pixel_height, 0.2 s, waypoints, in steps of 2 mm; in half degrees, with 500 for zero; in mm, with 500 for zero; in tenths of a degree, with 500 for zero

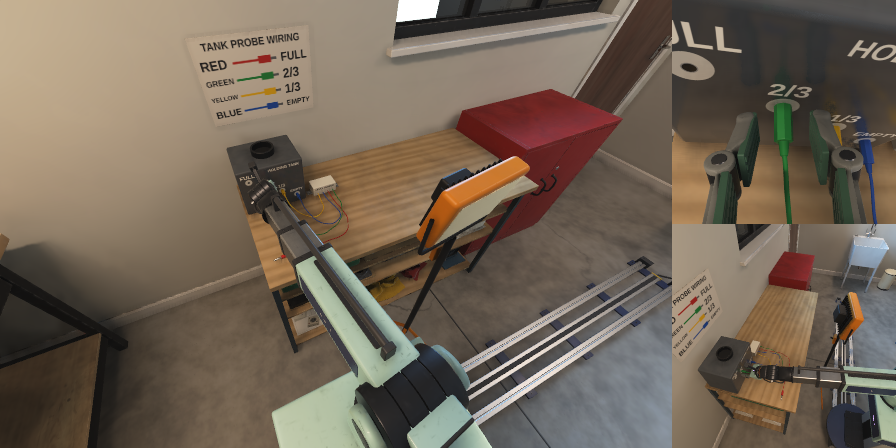R -267 685 800, -20 58 79, 88 -25 41, 36. Base. Camera 1623, 0 74 67, 100 0 0

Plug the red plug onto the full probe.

R266185480510501502500 B500501500
